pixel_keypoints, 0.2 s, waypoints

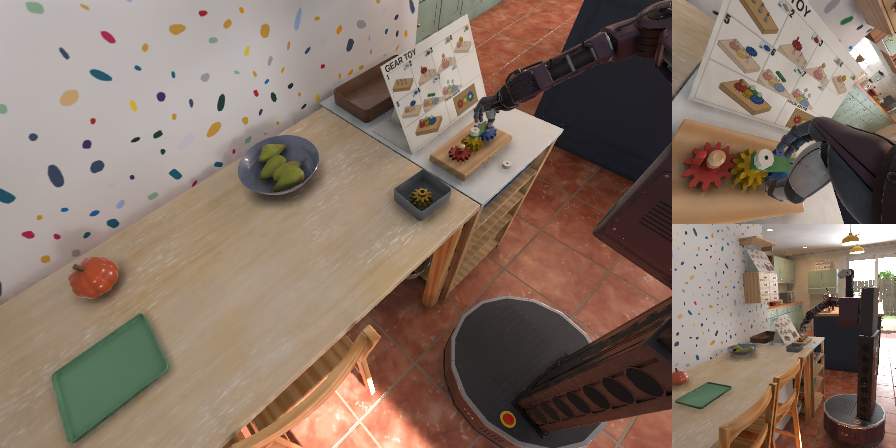R 446 -304 1006, 11 58 80, -18 -78 59, 36, tips 12 15 104, 20 63 105, 5 63 105, -8 34 52, -19 34 48. Base. Camera 809, -11 -58 -81

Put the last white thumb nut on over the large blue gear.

R677305474672368474657350478t500500500i500500500m500500500r500500503l501500501 B500500500
